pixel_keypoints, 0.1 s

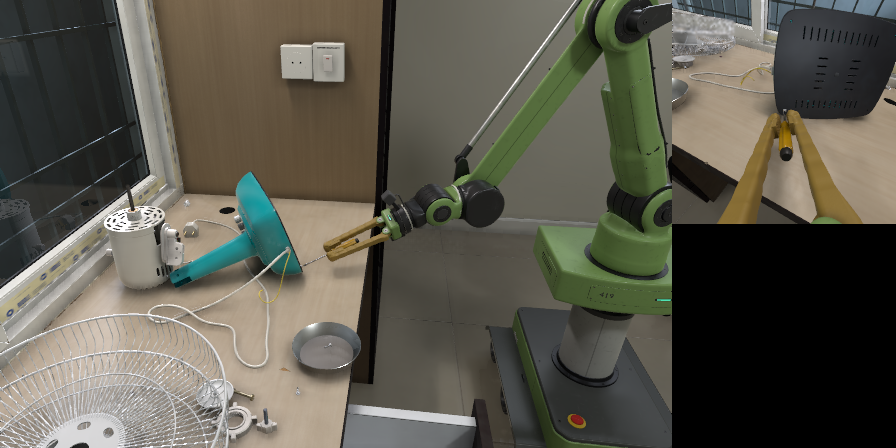R -8 60 1074, -91 41 0, -31 -71 63, 10. Camera 606, 0 -89 -46

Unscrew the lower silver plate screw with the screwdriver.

R543506500497543503495534497
